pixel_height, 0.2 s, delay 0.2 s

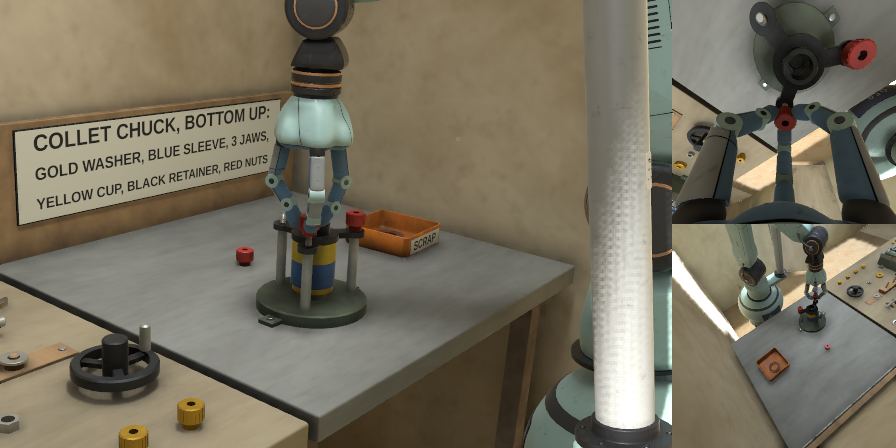R -15 294 996, 0 100 -1, 93 0 -36, 19, tips 0 -16 147, 16 9 146, -15 10 146. Base. Camera 434, 2 29 96, 100 -6 0

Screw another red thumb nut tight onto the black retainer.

R307224130500500500485t501509496i491496496m510494495 B500500500
